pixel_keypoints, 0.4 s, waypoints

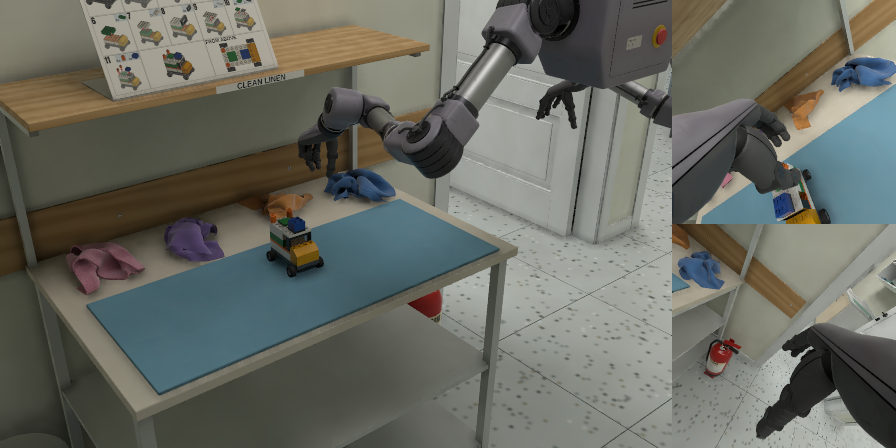R 640 -302 2155, 2 90 44, -60 -34 72, 96, tips 15 -12 123, 26 105 124, 5 106 125, -16 106 122, -40 102 103. L -34 -136 1830, 0 88 47, 58 38 -72, 42, tips 15 -18 124, 23 -75 125, 5 -75 125, -11 -40 66, -27 -38 59. Base. Camera 935, -1 -90 -44

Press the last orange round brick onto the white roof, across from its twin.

R723283500735351500702336500 L487347500496423499480409502t500500500i500500500m500500500r500500500l500500499 B500500500
